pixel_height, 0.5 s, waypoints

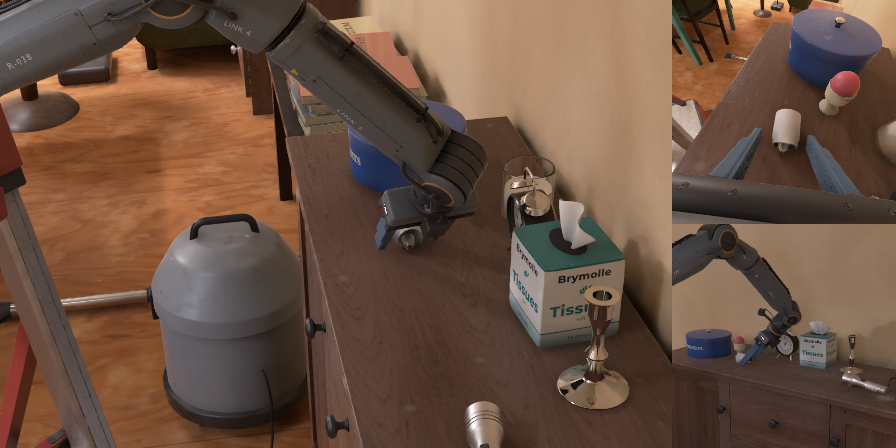R 77 879 1454, -17 75 64, 96 -1 27, 74. Camera 903, -2 51 86, 100 4 0

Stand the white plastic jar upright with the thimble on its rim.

R404228023507502502500
